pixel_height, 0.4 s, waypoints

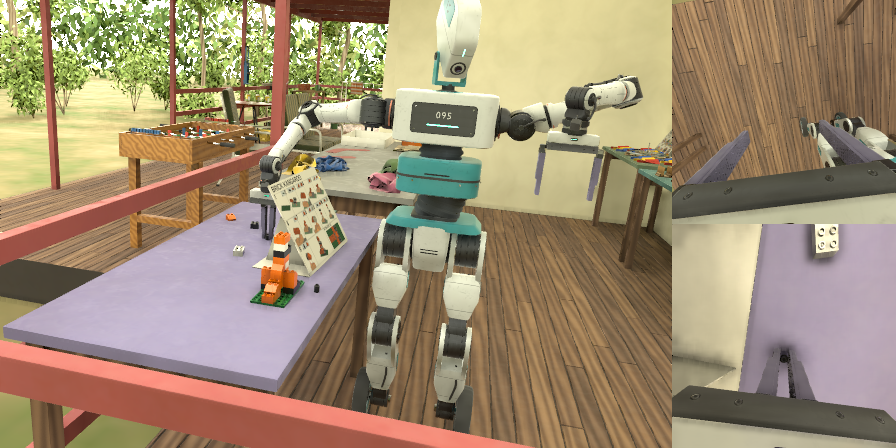R -206 600 1981, 0 100 0, -97 0 23, 14. L 656 292 1558, 0 100 0, -97 0 24, 128. Base. Camera 618, 2 26 96, 100 -7 0

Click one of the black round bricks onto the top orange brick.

R263224061500500500486 B500500500
